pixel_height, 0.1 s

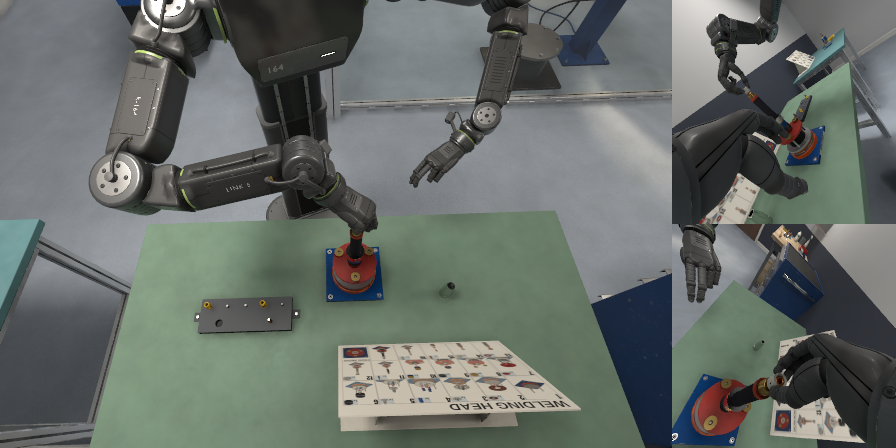R 31 614 321, 0 100 -1, 95 0 -31, 13, tips 12 25 104, 20 51 105, 5 51 105, -8 36 47, -19 35 43. L 213 735 514, -30 93 -23, 74 38 55, 59, tips 13 -4 104, 20 -75 105, 5 -75 105, -8 -34 56, -18 -33 50. Base. Camera 936, -2 89 46, 100 2 0

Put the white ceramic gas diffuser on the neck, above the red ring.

R356223317500500500487t501512497i499494498m500495498r500500500l500500500 L422178201500500500499t500500500i500500500m499500500l500500500 B500500500
